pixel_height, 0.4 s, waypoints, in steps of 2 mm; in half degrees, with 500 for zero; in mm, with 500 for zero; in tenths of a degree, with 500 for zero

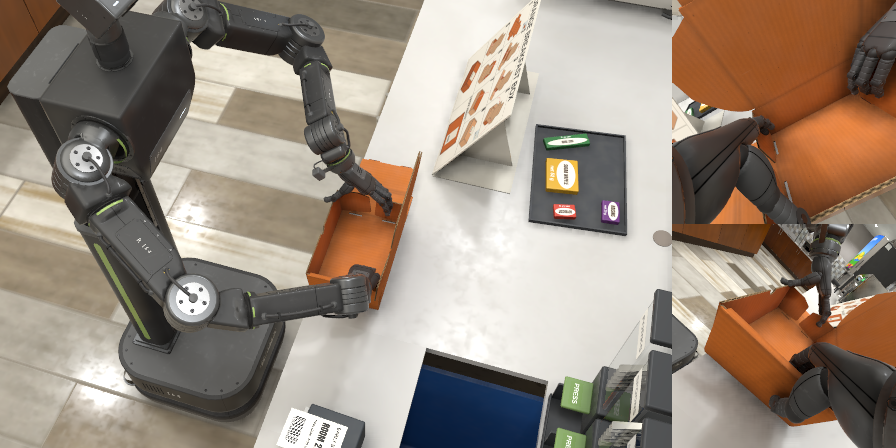R -2 1395 771, 0 100 1, 25 -1 97, 19, tips 13 27 103, 18 58 105, 4 59 104, -10 79 103, -23 57 92. L 2 1374 978, -15 96 -23, -97 -10 20, 81, tips 15 31 88, 18 -110 90, 3 -111 91, -12 -111 88, -26 -105 70. Base. Camera 2323, -3 83 56, 100 3 0

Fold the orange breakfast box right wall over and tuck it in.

R356292464500500500484t502519493i499486496m500496500r500498500l500499500 L356210473498500499500t498497501i500499500m486498497r522509502l500499499 B500500500
